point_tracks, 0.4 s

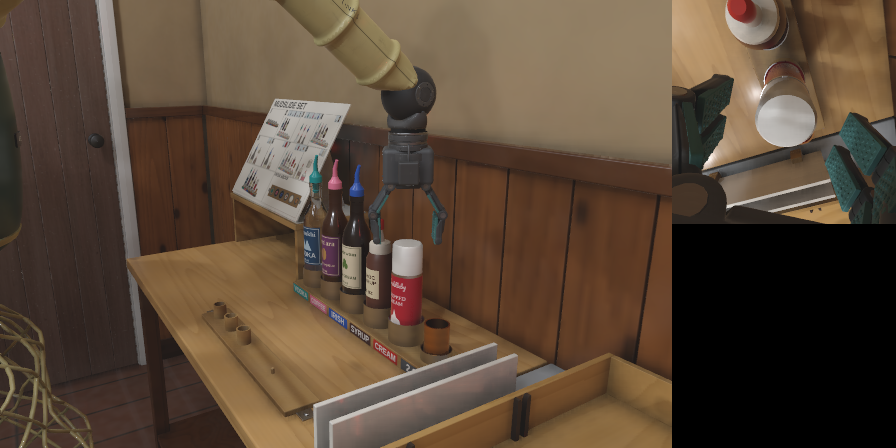R 120 18 927, 2 97 26, 100 0 -8, 87. Camera 481, -1 -96 -26
0: (406.6, 162.8, 0.896)
1: (374.2, 233.4, 0.931)
2: (437.8, 233.4, 0.922)

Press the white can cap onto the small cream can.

0: (375.5, 140.7, 0.855)
1: (341.5, 215.4, 0.890)
2: (410.1, 215.4, 0.881)
